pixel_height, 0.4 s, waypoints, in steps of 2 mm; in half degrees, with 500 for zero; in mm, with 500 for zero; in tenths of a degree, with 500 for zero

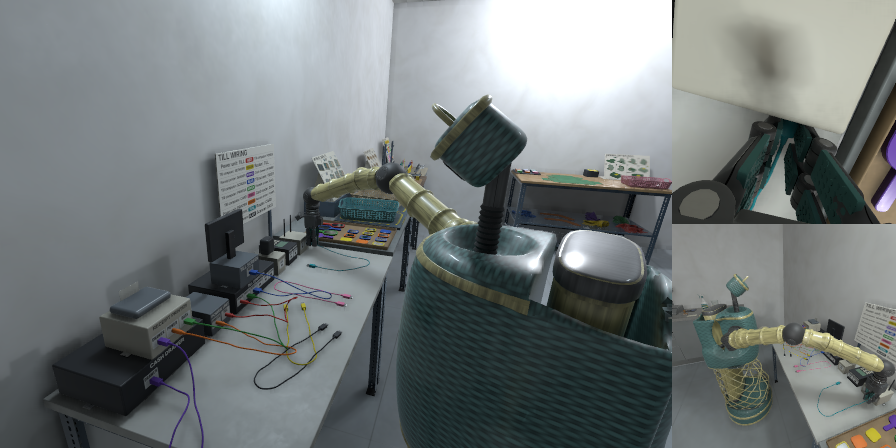R -100 625 1615, 1 100 1, 31 -1 95, 14. Base. Camera 1474, 1 31 95, 100 -2 0

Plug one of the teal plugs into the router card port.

R312241424500499500514
